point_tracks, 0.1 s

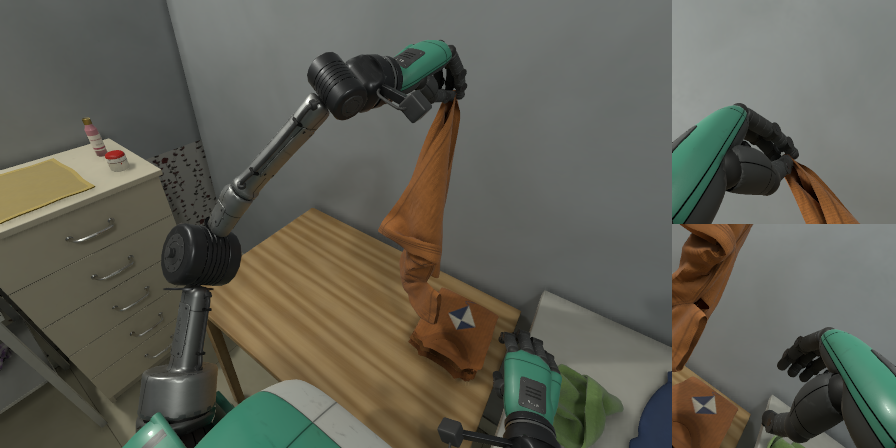R 295 239 563, 24 14 96, 30 -95 6, 48, tips 15 15 125, 21 78 125, 4 78 125, -12 79 122, -27 81 109. L 183 -205 513, 60 22 76, -53 83 18, 0, tips 16 -51 120, 24 -58 126, 5 -54 125, -12 -49 122, -28 -52 109. Base. Camera 812, 3 -78 -63
0: (524.5, 380.7, 0.447)
1: (496.6, 376.7, 0.560)
2: (506.7, 339.1, 0.565)
3: (0.015, 0.015, 0.125)
4: (0.021, 0.078, 0.125)
5: (0.004, 0.078, 0.125)
6: (-0.012, 0.079, 0.122)
7: (-0.027, 0.081, 0.109)
10: (418.5, 48.3, 0.421)
11: (444.8, 101.7, 0.514)
12: (452.1, 90.5, 0.511)
13: (0.016, -0.051, 0.120)
14: (0.024, -0.058, 0.126)
15: (0.005, -0.054, 0.125)
16: (-0.012, -0.049, 0.122)
17: (-0.028, -0.052, 0.109)
base: (0.000, 0.000, 0.000)

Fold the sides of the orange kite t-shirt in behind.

0: (521.2, 378.5, 0.449)
1: (494.4, 375.3, 0.562)
2: (504.4, 337.5, 0.567)
4: (0.021, 0.079, 0.125)
5: (0.004, 0.079, 0.125)
7: (-0.028, 0.080, 0.109)
10: (414.0, 48.1, 0.424)
11: (441.1, 101.2, 0.517)
12: (448.4, 90.1, 0.514)
13: (0.020, -0.072, 0.107)
14: (0.019, -0.035, 0.116)
15: (0.005, -0.046, 0.121)
17: (-0.027, -0.053, 0.109)
base: (-0.001, 0.029, 0.004)
